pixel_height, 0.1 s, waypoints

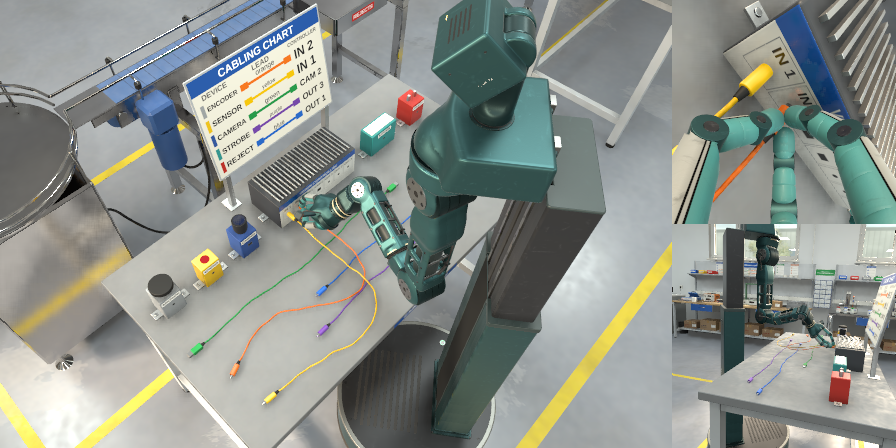R -87 1251 937, -56 61 56, 39 -40 83, 4, tips 0 -9 150, 8 5 155, -11 6 151. Base. Camera 1311, 0 82 58, 100 0 0

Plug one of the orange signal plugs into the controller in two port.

R301204061501500501501t500516491i499500500m524486481 B500500500
